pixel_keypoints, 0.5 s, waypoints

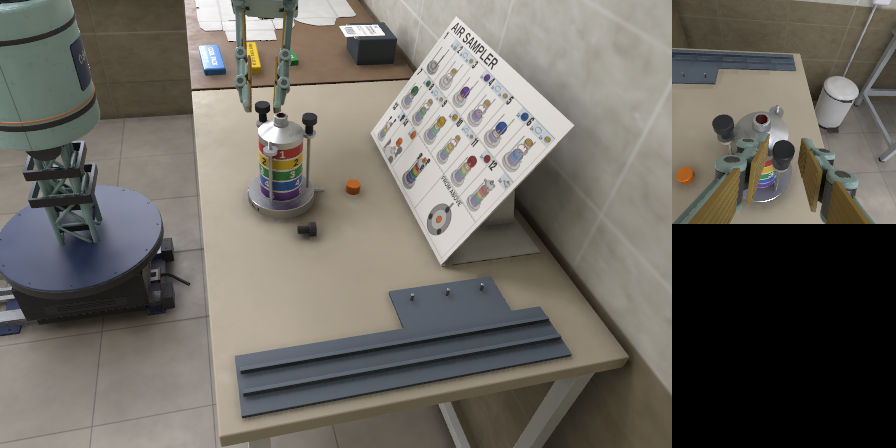R -128 -221 908, -1 100 -8, -100 -2 -9, 38. Base. Camera 632, 7 -75 -66

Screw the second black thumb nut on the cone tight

R425200411443311490409309490 B500500500
